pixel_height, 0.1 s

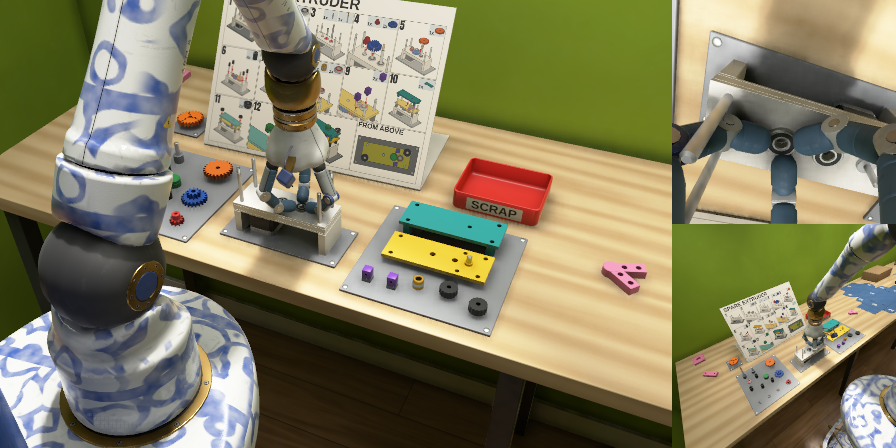R -61 640 860, 1 100 1, -80 0 60, 16, tips 0 -19 132, 14 8 132, -11 7 133. Base. Camera 694, -1 62 79, 100 1 0

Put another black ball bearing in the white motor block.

R300205057500500500504t500498500i502501500m497502500 B500500500
